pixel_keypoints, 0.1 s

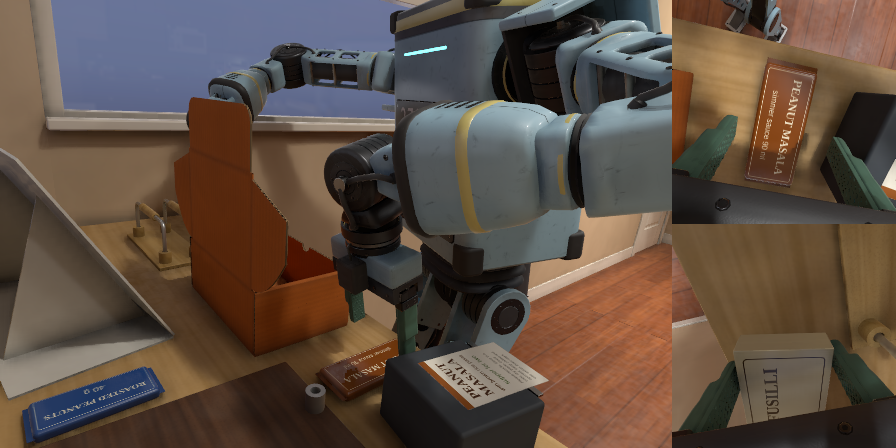R -318 -44 1029, -13 91 38, -80 13 -59, 78. L 56 132 535, 11 91 41, 59 27 -76, 84. Base. Camera 346, 7 -95 -29

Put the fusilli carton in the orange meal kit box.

R371392495387461493353466499 L536529500 B500500500
